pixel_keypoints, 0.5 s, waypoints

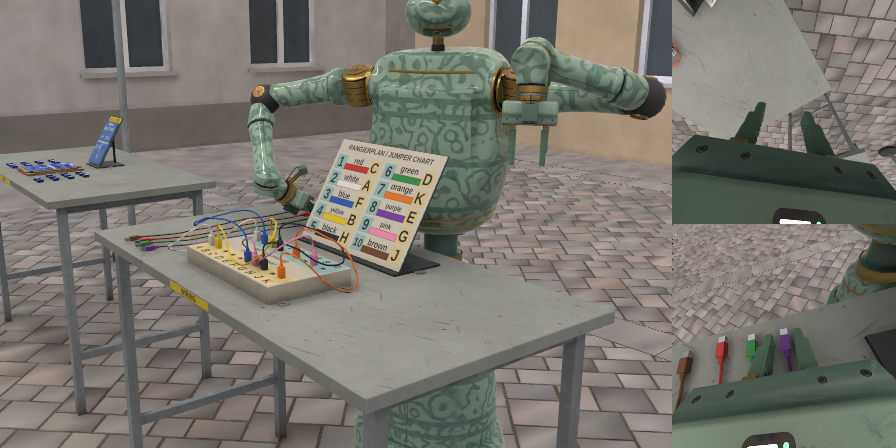R -49 -34 2240, 71 41 57, 54 20 -82, 27. L 400 -134 1554, -4 100 8, 97 6 -24, 50. Base. Camera 1395, -1 -97 -24

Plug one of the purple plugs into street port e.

R454466503479489503486494503 L692317500 B500500500
